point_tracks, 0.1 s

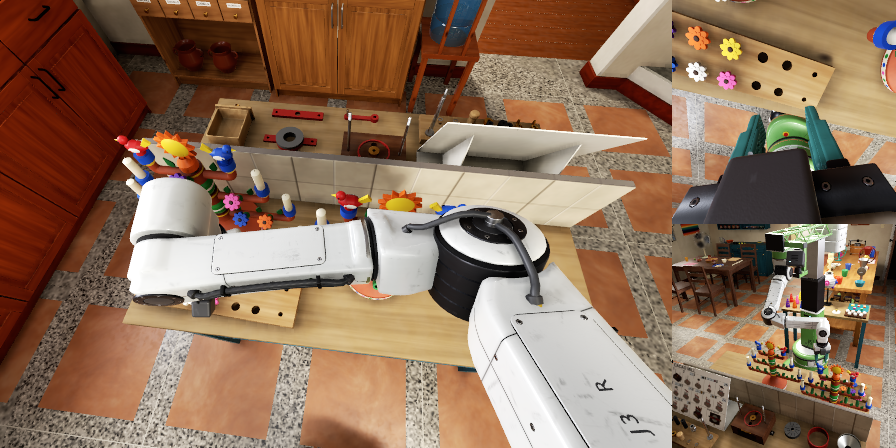R -188 94 533, 1 46 89, 94 -30 14, 46. Base. Head 20 63. Camera 719, 0 -45 -89
0: (209.5, 248.7, 0.427)
1: (217.7, 278.6, 0.529)
2: (252.6, 267.3, 0.538)
base: (0.000, 0.000, 0.000)
head: (0.352, 1.100)

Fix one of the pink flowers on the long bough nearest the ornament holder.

0: (194.2, 261.3, 0.458)
1: (203.9, 284.7, 0.562)
2: (237.6, 279.1, 0.567)
